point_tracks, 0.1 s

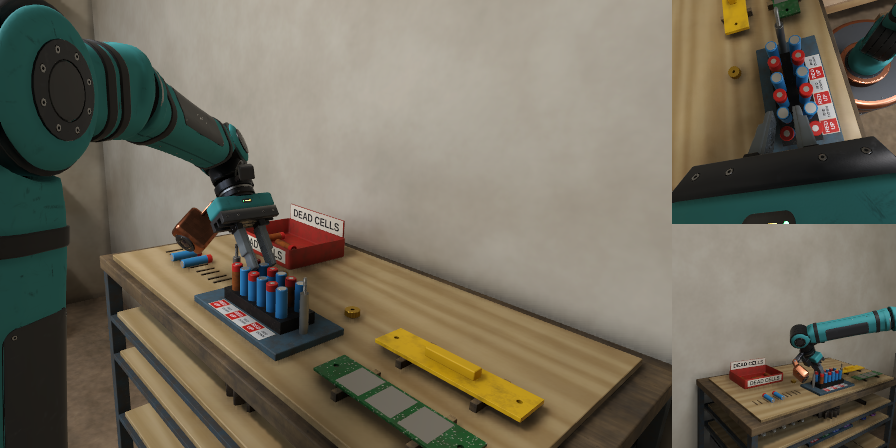R -128 65 832, 37 89 -25, -75 13 -65, 25. Base. Camera 377, 5 -96 -26
0: (238.0, 199.2, 0.862)
1: (271.3, 258.4, 0.846)
2: (249.2, 263.1, 0.817)
base: (0.000, 0.000, 0.000)

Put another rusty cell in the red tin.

0: (238.1, 196.3, 0.860)
1: (271.4, 255.5, 0.845)
2: (249.3, 260.1, 0.816)
